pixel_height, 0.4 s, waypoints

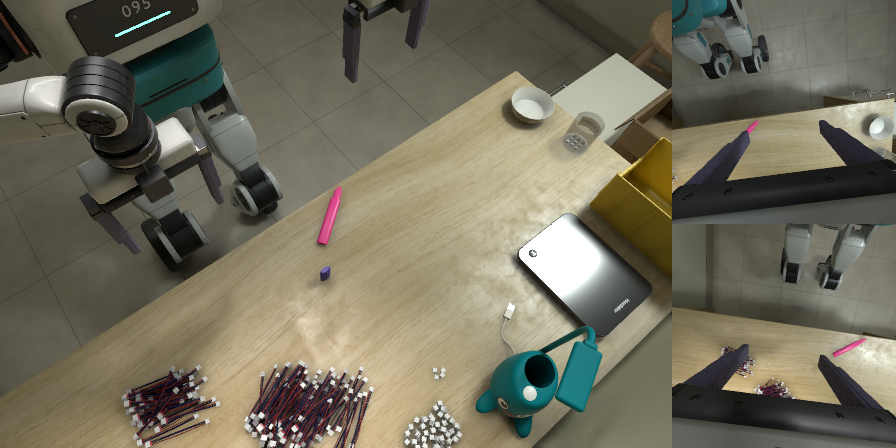R -229 622 325, 0 100 0, 80 0 60, 128. L 90 605 643, 0 100 0, 80 0 60, 128. Camera 885, 1 89 46, 100 -1 0

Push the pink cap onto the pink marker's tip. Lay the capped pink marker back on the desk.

R189242179 L377089196
